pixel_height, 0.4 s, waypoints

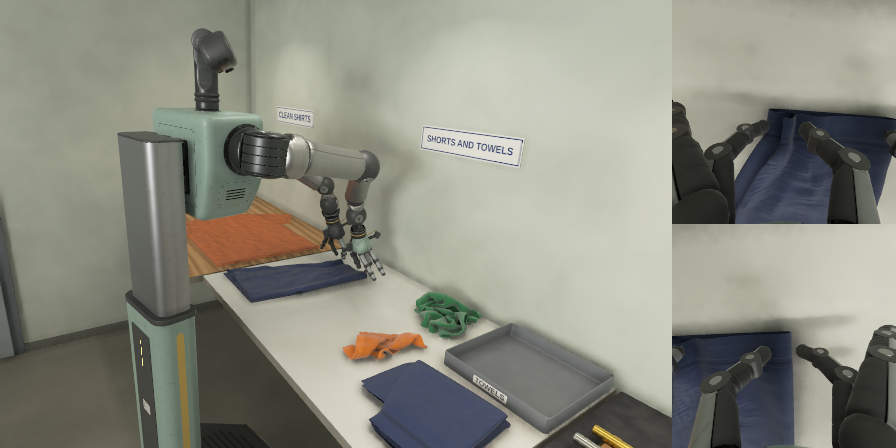R 137 668 1588, 17 97 18, 58 5 -81, 28, tips 0 -24 145, 23 99 132, 0 22 146, -23 100 131. L 46 668 1725, 23 97 12, 57 -4 -82, 34, tips 0 27 145, 23 -103 129, 0 -25 147, -23 -101 130. Base. Camera 722, 1 30 95, 100 -5 0

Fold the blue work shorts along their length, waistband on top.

R361266053500490501499t500501500i500502498m500501501r500503497 L339254052499491501499t500500500i500499500m500500500r500499499 B500500500
